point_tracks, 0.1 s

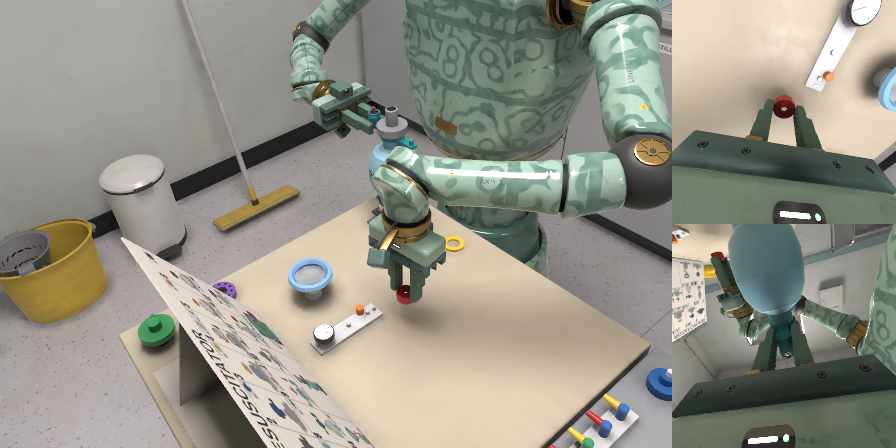R 70 -183 1013, 60 48 -64, 80 -45 40, 21. L 111 101 876, 8 77 63, -70 -41 58, 29. Base. Camera 712, -10 -77 -63
0: (334.1, 100.6, 1.090)
1: (364.4, 127.2, 1.005)
2: (381.6, 118.8, 1.021)
10: (405.3, 228.7, 0.800)
11: (393.3, 279.3, 0.890)
12: (417.5, 294.0, 0.861)
base: (0.000, 0.000, 0.000)

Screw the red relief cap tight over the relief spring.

0: (334.0, 100.7, 1.090)
1: (368.6, 125.1, 1.009)
2: (377.1, 121.0, 1.017)
10: (396.6, 188.3, 0.804)
11: (392.3, 247.6, 0.884)
12: (404.2, 250.4, 0.877)
